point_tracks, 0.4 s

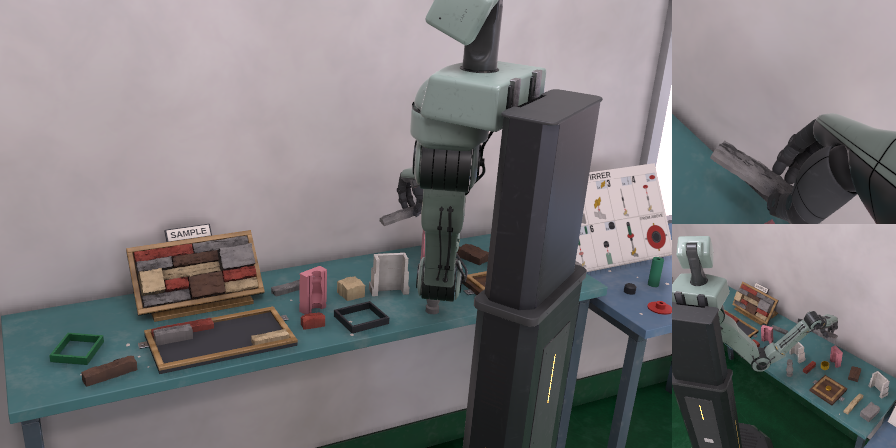R 214 -49 2204, -2 79 62, -46 -55 69, 22, tips 19 35 149, 31 76 150, 8 76 149, -14 51 68. Base. Camera 1802, 2 -92 -39
0: (414.7, 170.2, 2.130)
1: (415.1, 209.7, 2.189)
2: (407.2, 201.6, 2.218)
3: (0.019, 0.035, 0.149)
4: (0.031, 0.076, 0.150)
5: (0.008, 0.076, 0.149)
6: (-0.014, 0.051, 0.068)
base: (0.000, 0.000, 0.000)

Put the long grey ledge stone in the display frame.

0: (395.9, 175.9, 2.045)
1: (393.4, 213.7, 2.116)
2: (388.4, 207.5, 2.133)
3: (0.022, 0.057, 0.142)
4: (0.029, 0.064, 0.146)
5: (0.007, 0.067, 0.146)
6: (-0.014, 0.051, 0.067)
